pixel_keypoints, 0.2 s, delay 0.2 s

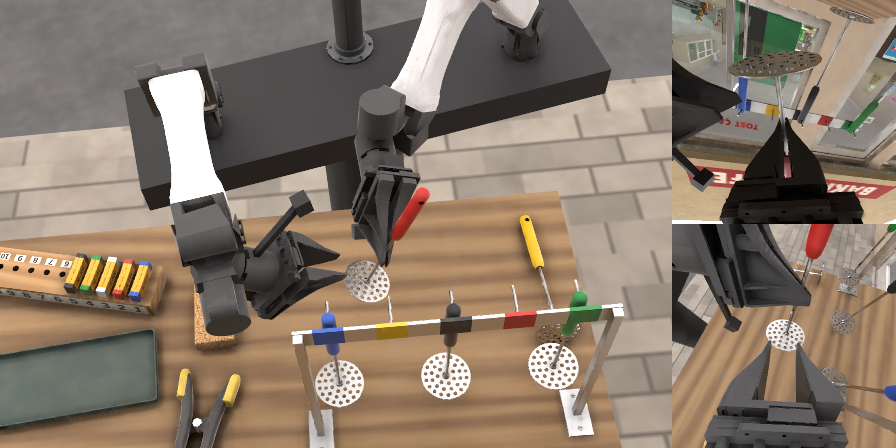R -1 58 1197, 74 20 64, 28 78 -56, 32. L 66 47 1184, 12 74 -66, 96 10 28, 4. Camera 1228, -8 -55 -83

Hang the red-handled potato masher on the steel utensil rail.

R416493500473519503486554498 L585468491609566492596567495
